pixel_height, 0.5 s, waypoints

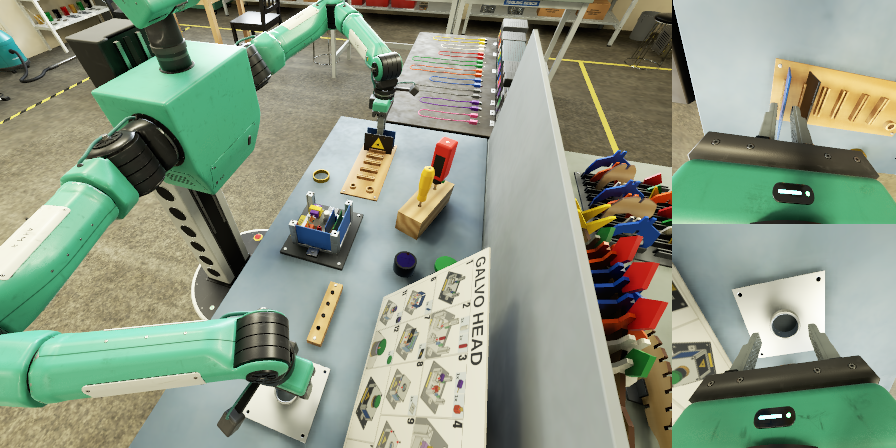R -110 618 147, 0 100 0, -94 0 34, 70. L 140 590 947, 0 100 0, -33 0 -94, 20. Base. Camera 666, -2 75 66, 100 3 0

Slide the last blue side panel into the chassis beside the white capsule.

R286383048499499500500 L380130070500500500500 B500500500
